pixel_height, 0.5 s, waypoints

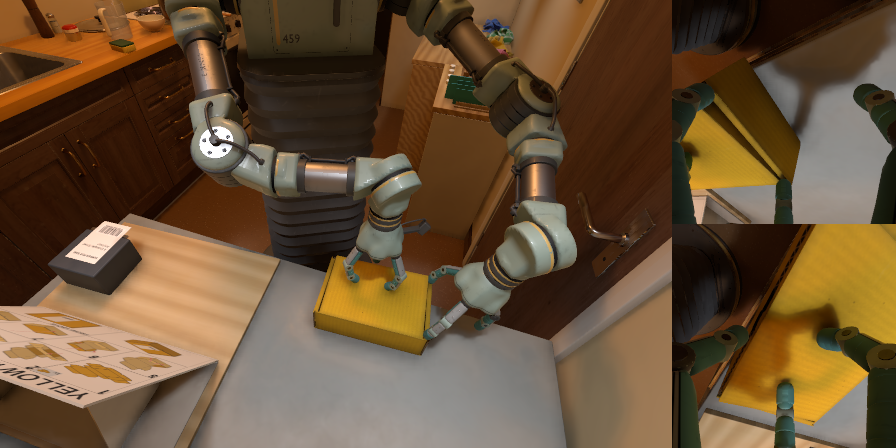R 96 556 394, -2 100 -6, -25 -6 -97, 66, tips 0 -43 147, 34 21 146, -34 21 146. L 242 577 317, -28 96 7, 93 29 -24, 131, tips 0 73 147, 64 -36 147, -63 -37 147. Base. Camera 649, 2 72 70, 100 -3 0

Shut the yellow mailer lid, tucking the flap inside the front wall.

R374268079514500497511t500499500i507502501m493502500 L446311066500500499485t500500500i493502502m511503502 B500500500
